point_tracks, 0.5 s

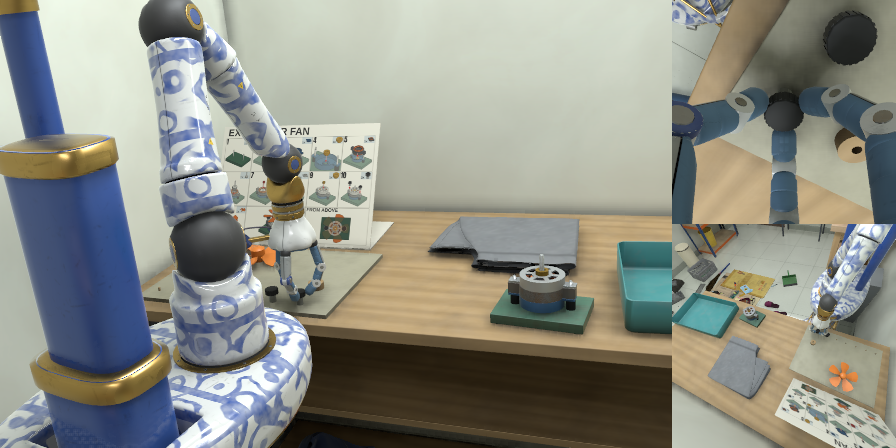R -72 126 1394, 10 95 31, 31 -33 89, 23, tips 0 -20 147, 17 10 147, -16 9 147. Base. Camera 595, -10 -94 -32
0: (290.0, 229.7, 1.357)
1: (293.6, 293.1, 1.375)
2: (301.6, 284.0, 1.414)
3: (0.000, -0.020, 0.147)
4: (0.017, 0.010, 0.147)
5: (-0.016, 0.009, 0.147)
base: (0.000, 0.000, 0.000)

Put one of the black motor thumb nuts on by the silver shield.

0: (290.5, 222.1, 1.352)
1: (295.8, 284.0, 1.377)
2: (300.5, 278.7, 1.400)
3: (0.000, -0.009, 0.142)
4: (0.004, 0.003, 0.140)
5: (-0.002, 0.001, 0.139)
